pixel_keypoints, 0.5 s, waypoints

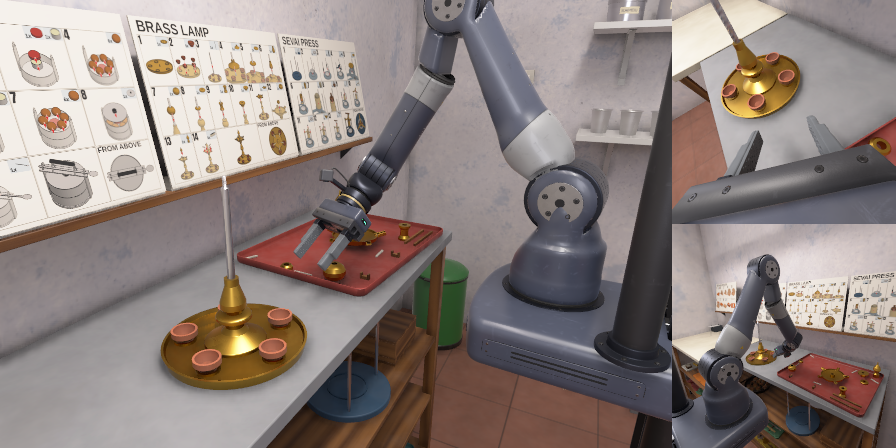R -46 63 893, -59 76 -28, -65 -25 72, 66. Base. Camera 427, 0 -95 -31

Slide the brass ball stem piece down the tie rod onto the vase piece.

R534474595517545602490529595 B500500500
